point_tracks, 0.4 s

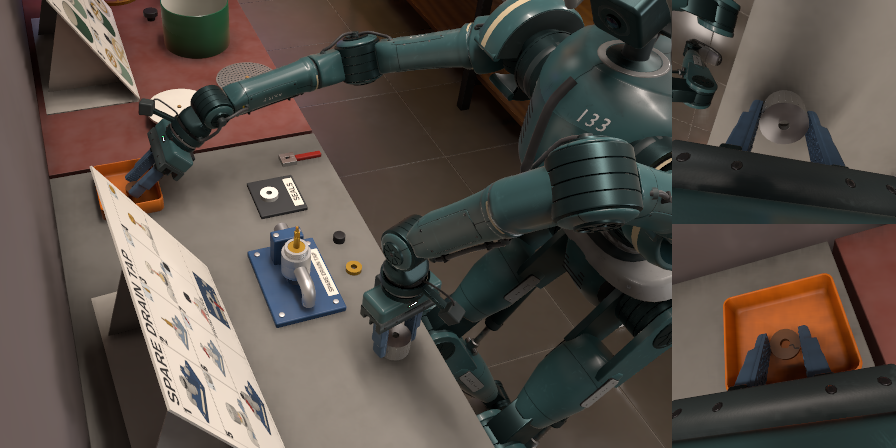R -371 -75 1378, -73 64 26, -34 -66 67, 33. L 90 177 1140, -4 73 68, -82 36 -44, 48. Base. Camera 1715, 6 -73 -68
0: (177.8, 139.2, 1.347)
1: (136.4, 191.6, 1.360)
2: (131.9, 173.7, 1.395)
10: (402.1, 286.0, 1.058)
11: (376.2, 348.5, 1.125)
12: (411.0, 329.4, 1.155)
base: (0.000, 0.000, 0.000)

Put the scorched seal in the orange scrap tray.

0: (177.8, 140.0, 1.347)
1: (137.1, 194.9, 1.356)
2: (131.3, 171.9, 1.401)
10: (402.1, 285.6, 1.058)
11: (378.8, 346.7, 1.127)
12: (408.5, 330.4, 1.152)
